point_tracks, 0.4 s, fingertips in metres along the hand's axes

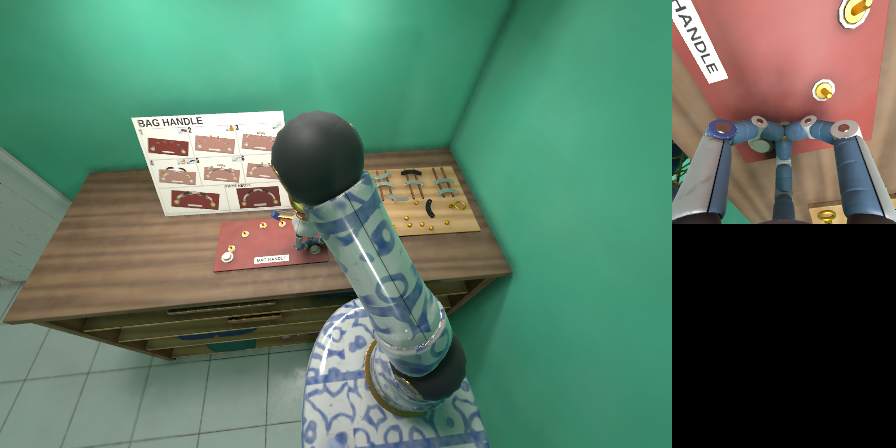R -74 53 809, 0 56 83, 63 -64 44, 2, tips 0 -9 132, 8 5 132, -8 4 132. Base. Head -6 56. Camera 711, 0 -57 -82
0: (307.1, 217.7, 0.709)
1: (308.0, 243.0, 0.804)
2: (312.9, 238.1, 0.814)
3 thumb: (0.000, -0.009, 0.132)
4 index: (0.008, 0.005, 0.132)
5 middle: (-0.008, 0.004, 0.132)
base: (0.000, 0.000, 0.000)
head: (-0.101, 0.970)

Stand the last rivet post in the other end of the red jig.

0: (307.0, 217.7, 0.710)
1: (306.6, 244.4, 0.801)
2: (314.2, 236.9, 0.816)
3 thumb: (0.000, -0.015, 0.132)
4 index: (0.013, 0.007, 0.132)
5 middle: (-0.013, 0.007, 0.132)
